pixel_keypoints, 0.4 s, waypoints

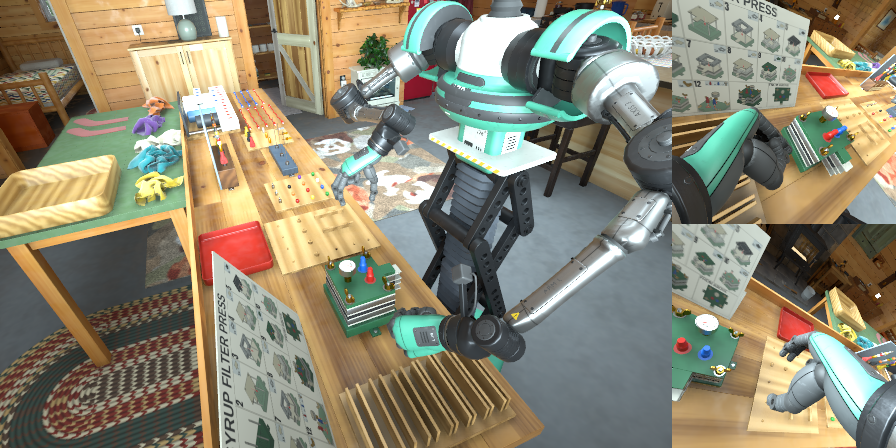R 55 -68 936, 5 81 58, -99 10 -7, 63, tips 15 8 124, 24 85 125, 6 86 126, -10 40 66, -21 39 59. L 136 179 725, 0 -2 100, 96 -27 -1, 0, tips 21 -44 80, 17 -47 124, 7 -44 74, -10 -40 66, -22 -38 60. Base. Camera 719, -5 -81 -58

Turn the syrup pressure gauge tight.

R520394506537454507503459506t500500501i500500500m500500500r500500500l500500499 L580659497571629497561633497t501500500i500498500m500500500r500500500l500500501 B500500500
